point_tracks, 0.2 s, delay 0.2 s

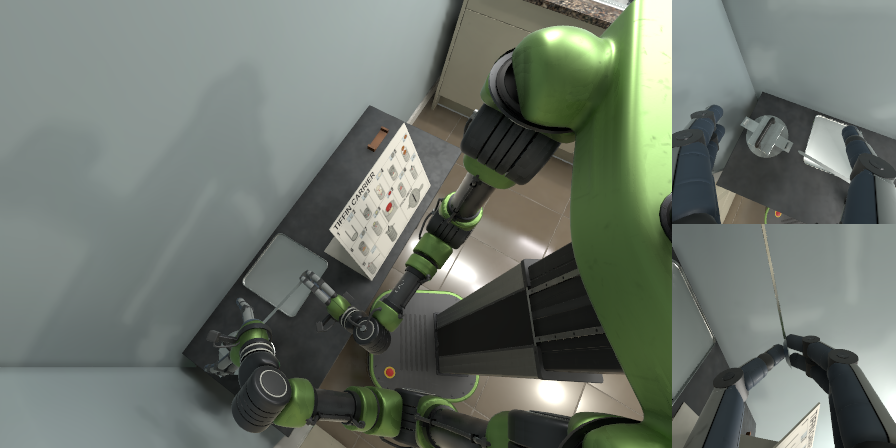R -78 151 969, -74 -65 19, 3 -31 -95, 0, tips 0 -6 146, 12 10 147, -12 12 146. L -234 242 761, -61 11 79, 29 -89 35, 126, tips 0 75 145, 12 -73 147, -12 -74 146. Base. Camera 1937, -4 -38 -92
0: (338.8, 307.7, 0.946)
1: (306.9, 278.2, 0.979)
2: (306.6, 276.9, 0.960)
3: (0.000, -0.006, 0.146)
4: (0.012, 0.010, 0.147)
5: (-0.012, 0.012, 0.146)
10: (250.3, 342.8, 0.667)
11: (240.0, 301.7, 0.787)
12: (213.4, 369.2, 0.735)
13: (0.000, 0.075, 0.145)
14: (0.012, -0.073, 0.147)
15: (-0.012, -0.074, 0.146)
base: (0.000, 0.000, 0.000)

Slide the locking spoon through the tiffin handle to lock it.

0: (335.9, 310.2, 0.945)
1: (303.5, 281.1, 0.977)
2: (303.4, 279.6, 0.958)
3: (0.000, 0.006, 0.140)
4: (0.012, -0.001, 0.142)
5: (-0.012, 0.002, 0.141)
14: (0.012, -0.074, 0.146)
15: (-0.012, -0.074, 0.147)
